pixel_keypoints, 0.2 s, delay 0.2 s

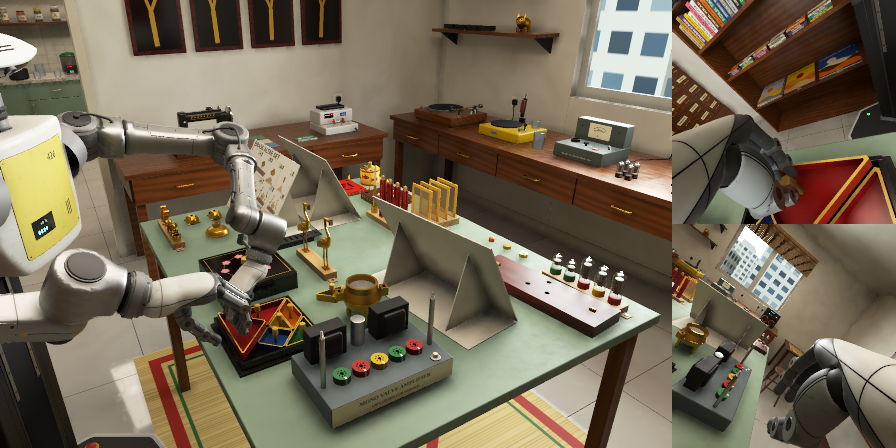R -175 166 794, 40 75 53, 82 -55 16, 27, tips 15 29 134, 25 72 136, 6 72 135, -11 73 131. L -232 235 1221, 1 93 38, 51 -33 79, 8, tips 16 -36 135, 25 -60 135, 6 -61 135, -11 -55 132. Base. Camera 784, -2 -91 -41

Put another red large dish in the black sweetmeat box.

R348576500376668500403641501t500500500 L401587506407647503403654508t501496499i499504499m500500501 B500500500
